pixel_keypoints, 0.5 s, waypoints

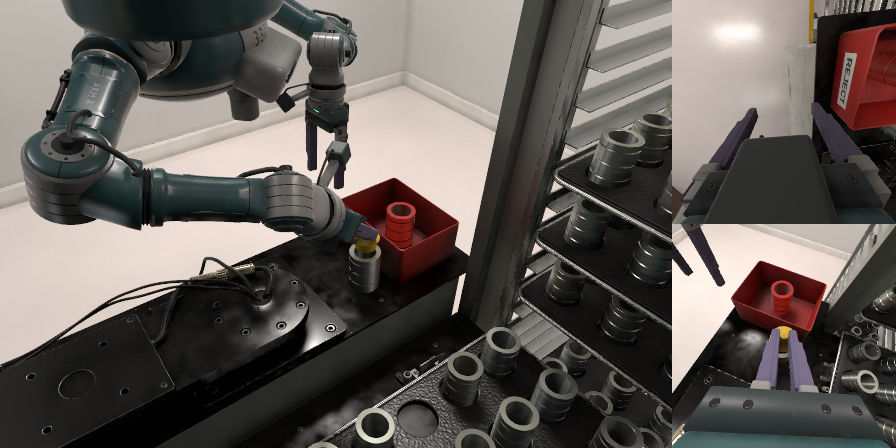R 44 11 799, 43 16 89, 81 36 -46, 12. L -21 -98 1014, -2 85 53, 57 45 -69, 80. Camera 701, 0 -79 -62

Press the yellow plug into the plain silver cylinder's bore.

R493502512522516507533524514
